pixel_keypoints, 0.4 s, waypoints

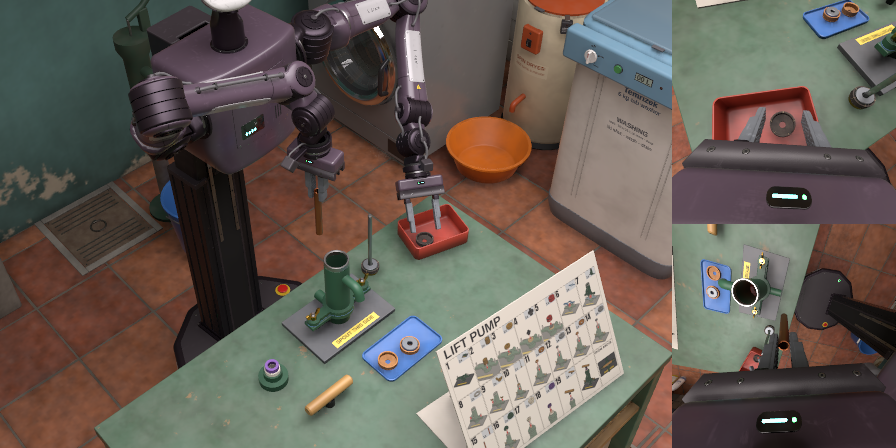R -39 -66 1795, 2 71 71, -88 -32 35, 15. L 220 6 2084, 14 99 0, -98 14 -10, 51. Base. Camera 1547, -3 -70 -71

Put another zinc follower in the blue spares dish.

R478388500485455501476451498 L578419487569494488593492485 B500500500
